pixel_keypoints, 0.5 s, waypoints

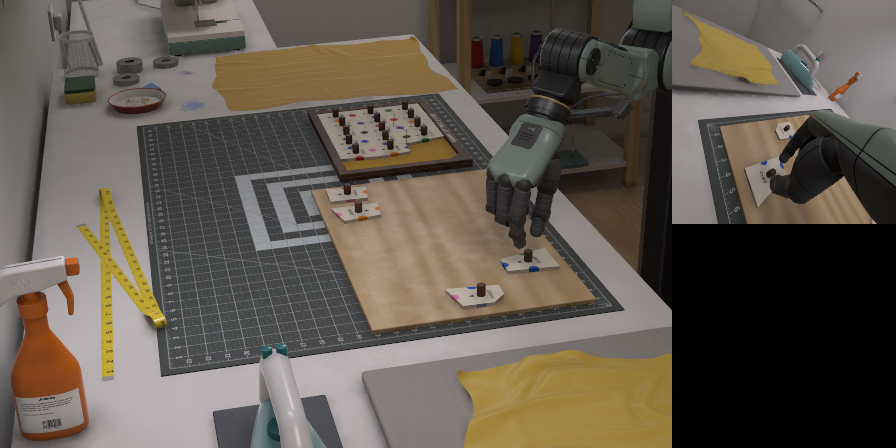R 280 11 1632, 4 90 44, -68 35 -65, 12, tips 19 34 149, 21 78 150, 8 53 89, -13 48 79. Base. Camera 795, -5 -90 -44

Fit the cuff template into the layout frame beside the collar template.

R691407503695515501683525503t500501500i500498500m500500500r500500500 B500500500
